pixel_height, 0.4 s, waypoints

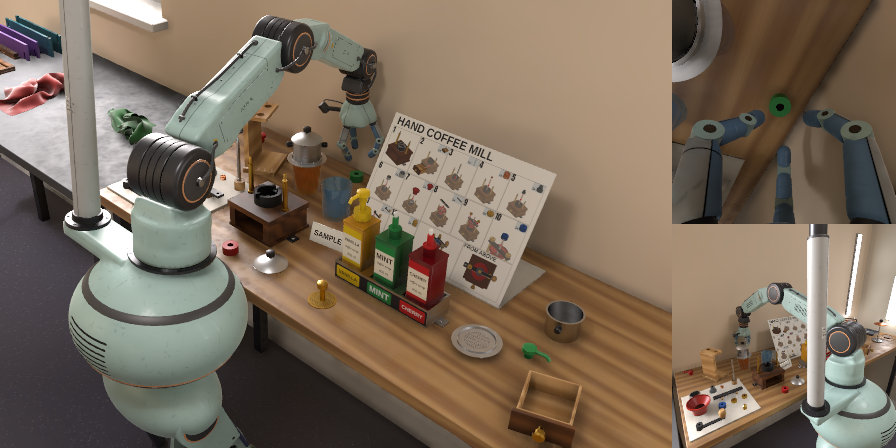R 82 950 1869, 5 100 8, 72 -9 68, 51, tips 0 -33 147, 29 17 147, -29 17 146. Base. Camera 1036, 1 53 85, 100 -3 0

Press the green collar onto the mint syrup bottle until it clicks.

R356163047490506505501t500500500i500500500m499500500 B500500500
